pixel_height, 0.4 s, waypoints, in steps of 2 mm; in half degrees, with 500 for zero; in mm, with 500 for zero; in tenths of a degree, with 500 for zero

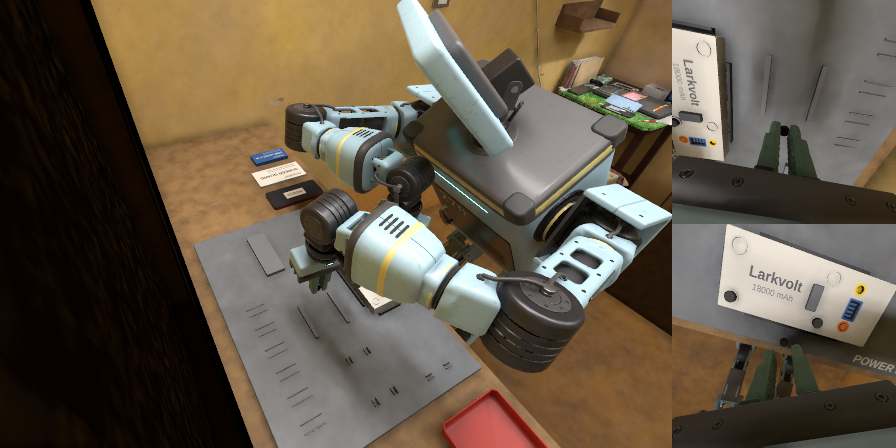R 159 603 558, 0 100 0, -87 0 49, 20. L -6 591 453, -7 99 10, -89 -1 -46, 11. Base. Camera 1483, 3 68 73, 100 -5 0

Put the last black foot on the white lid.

R392253440500500500500 L367289446501505499489 B500500500
